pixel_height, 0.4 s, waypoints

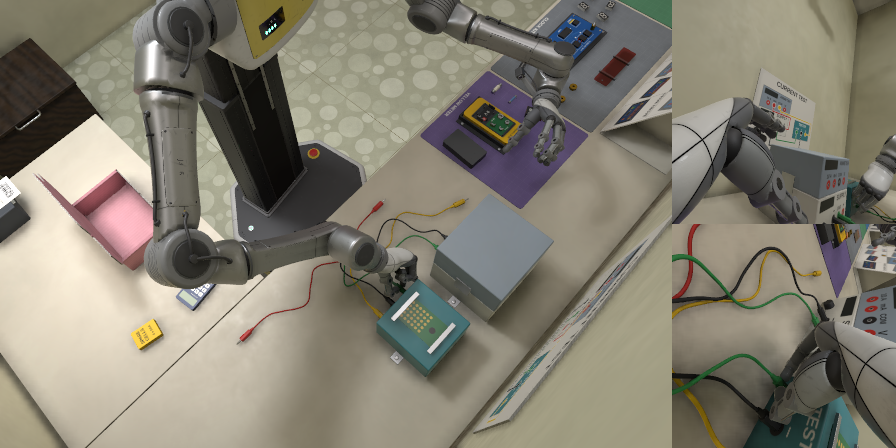R 65 1201 382, 17 85 -49, 72 24 66, 2, tips 18 38 123, 19 63 124, 7 49 68, -11 47 60. L 353 1067 666, -64 30 -71, -38 67 63, 104, tips 9 10 133, 25 -112 135, 6 -113 135, -11 -113 131. Camera 1234, -6 91 42, 100 7 0

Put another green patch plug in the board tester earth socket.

R400288033500500500507t499495500i499506500m500500500r500500500 L521149167t500500500m500500500
